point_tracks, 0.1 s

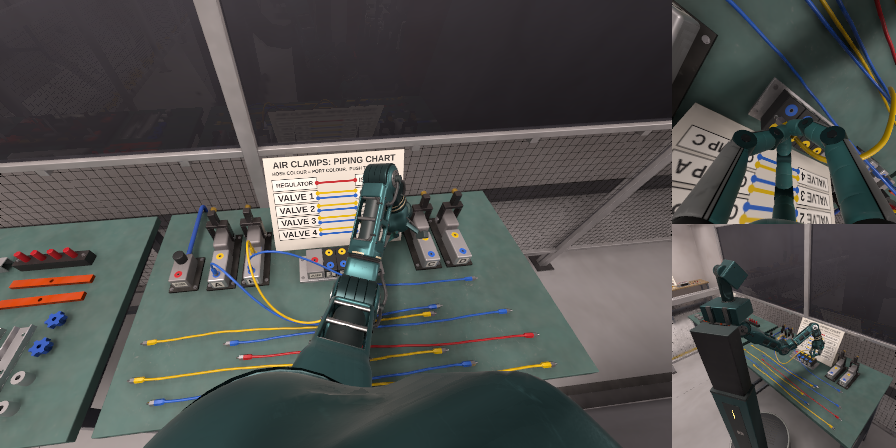R 122 59 767, -18 71 69, -94 8 -33, 0, tips 0 0 150, 10 6 152, -10 6 152. Base. Head -34 51. Camera 750, 0 -63 -78
0: (391.6, 212.9, 0.685)
1: (381.0, 243.3, 0.770)
2: (374.8, 244.0, 0.764)
3: (0.000, 0.000, 0.150)
4: (0.010, 0.006, 0.152)
5: (-0.010, 0.006, 0.152)
base: (0.000, 0.000, 0.000)
head: (-0.593, 0.889)

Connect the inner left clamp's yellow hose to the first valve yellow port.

0: (377.4, 210.3, 0.708)
1: (363.3, 240.7, 0.791)
2: (348.9, 240.2, 0.763)
3: (0.000, 0.023, 0.133)
4: (-0.022, -0.012, 0.124)
5: (0.022, -0.013, 0.124)
